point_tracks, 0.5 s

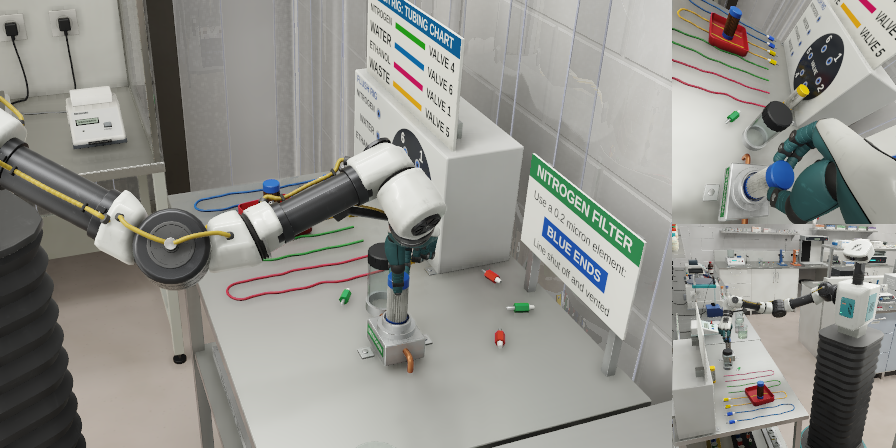R 97 85 1296, -1 85 52, 13 -52 85, 25, tips 15 27 124, 24 67 125, 6 67 125, -10 43 56, -22 42 51. Base. Camera 865, 0 -86 -51
0: (401.9, 211.2, 1.233)
1: (396.8, 286.4, 1.277)
2: (398.6, 269.6, 1.315)
3: (0.015, 0.027, 0.124)
4: (0.024, 0.067, 0.125)
5: (0.006, 0.067, 0.125)
6: (-0.010, 0.043, 0.056)
7: (-0.022, 0.042, 0.051)
base: (0.000, 0.000, 0.000)

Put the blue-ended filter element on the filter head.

0: (403.2, 211.6, 1.234)
1: (396.8, 291.9, 1.266)
2: (399.7, 265.7, 1.326)
3: (0.015, 0.008, 0.124)
4: (0.024, 0.086, 0.126)
5: (0.006, 0.086, 0.125)
6: (-0.010, 0.041, 0.060)
7: (-0.022, 0.040, 0.055)
